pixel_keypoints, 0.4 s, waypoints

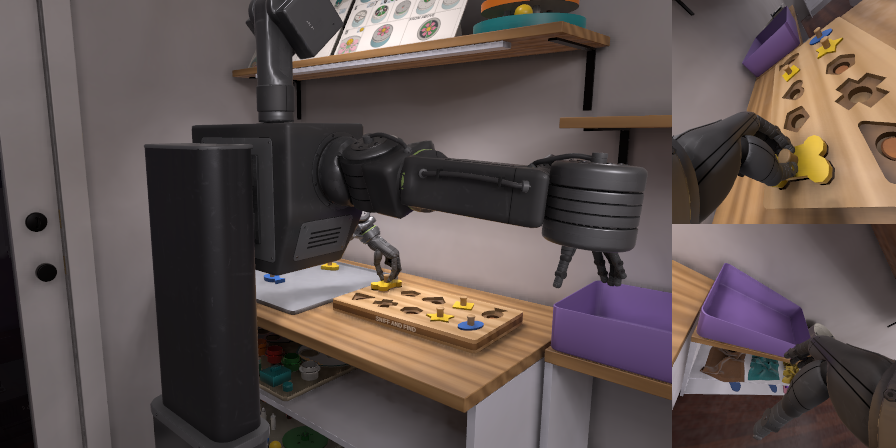R 429 98 915, 1 98 18, 97 -5 23, 81, tips 13 -10 103, 18 89 104, 3 90 105, -11 90 102, -24 88 86. L 144 152 1498, 1 98 18, -94 -5 34, 9, tips 13 -28 104, 20 -49 105, 5 -49 105, -9 -36 47, -18 -35 43. Base. Camera 480, -1 -98 -18

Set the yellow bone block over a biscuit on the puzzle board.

R749481500 L550522501546582500553584502t502489497i498507497m500505498r500500500l500500500 B500500500
